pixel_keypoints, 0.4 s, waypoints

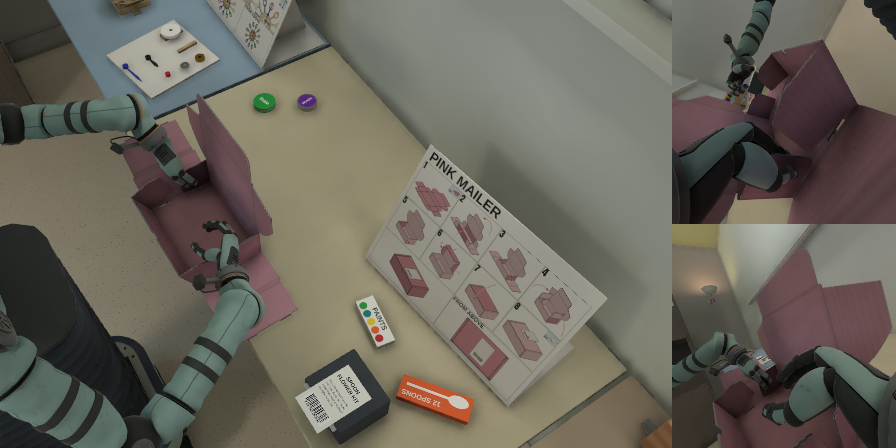R -269 26 1300, -78 -26 57, 49 -82 30, 31, tips 12 18 105, 18 61 105, 3 61 105. L -337 -95 1473, 32 42 85, -58 -62 52, 0, tips 13 -34 103, 17 -43 105, 2 -44 105. Base. Camera 1207, 0 -56 -83

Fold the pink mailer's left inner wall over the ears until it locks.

R408574514355543496374512498t500500500i500500500m500500500 L325398502350434502354441502t507472484i499519490m502512493 B500500500
